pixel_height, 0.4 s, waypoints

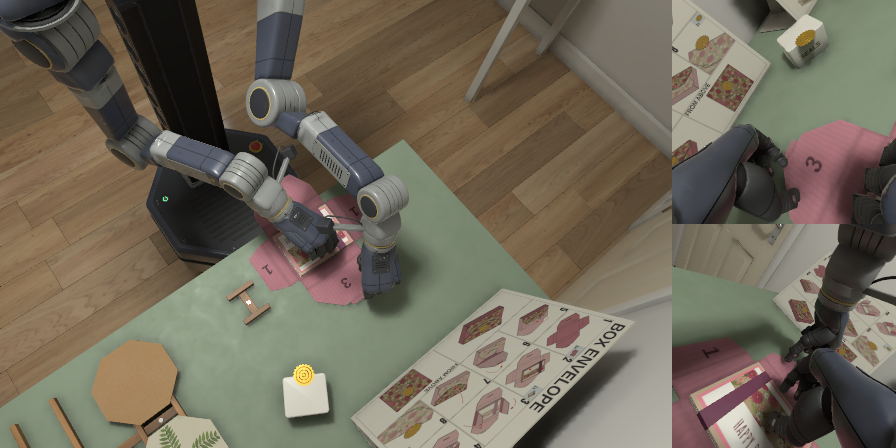R 48 956 343, 21 97 -11, 86 -24 -46, 14, tips 15 26 124, 15 67 125, 6 44 75, -10 41 66, -21 39 59. L 140 961 272, -3 99 17, -15 -17 97, 17, tips 15 -26 124, 14 -71 126, 6 -44 74, -10 -40 66, -22 -39 59. Base. Camera 985, 8 92 38, 100 -8 0

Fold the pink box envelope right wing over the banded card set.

R319244023500501500501t499498501i500500501m500500501r500500500l500500500 L363273042500500500498i501507499m500500499r500500500l500500500 B500500500
